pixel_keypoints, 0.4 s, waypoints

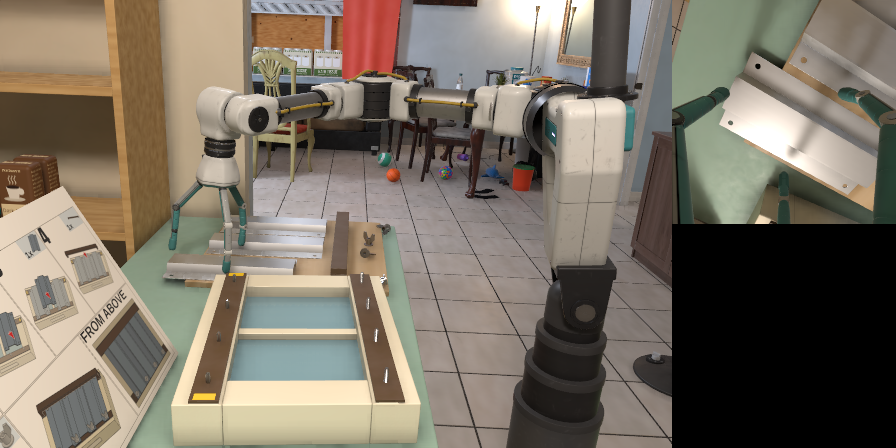R -252 55 1161, -13 94 32, 99 13 0, 156, tips 0 -84 200, 73 42 200, -73 42 199. Base. Camera 483, 4 -95 -32

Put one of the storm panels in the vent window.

R384471505340543504420562504t500500500i500500500m500499500 B500500500
